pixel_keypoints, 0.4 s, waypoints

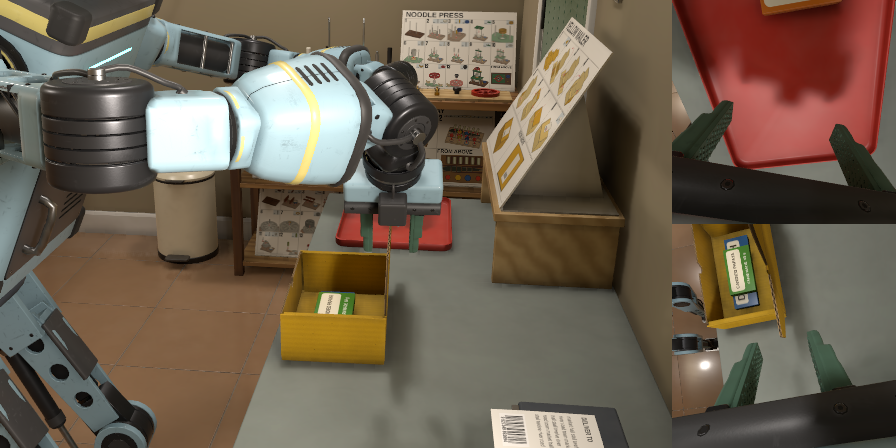R 68 20 1041, 3 66 75, 100 2 -5, 45. L 106 -72 1643, -2 93 36, 88 18 -44, 95. Base. Camera 610, 1 -93 -36

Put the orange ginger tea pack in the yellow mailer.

R556421500 L573342568597427578544422555 B500500500
